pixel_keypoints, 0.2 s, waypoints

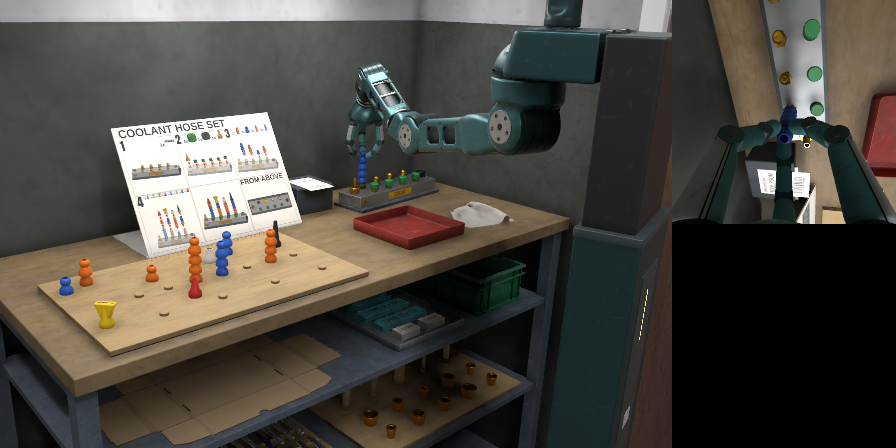R 76 -196 1933, -4 90 44, 9 45 -89, 13, tips 0 -13 152, 13 7 152, -15 9 152. Base. Camera 548, 2 -95 -31

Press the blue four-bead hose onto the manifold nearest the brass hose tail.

R528333501525391503527399499t500496500i502501500m497502500 B500500500
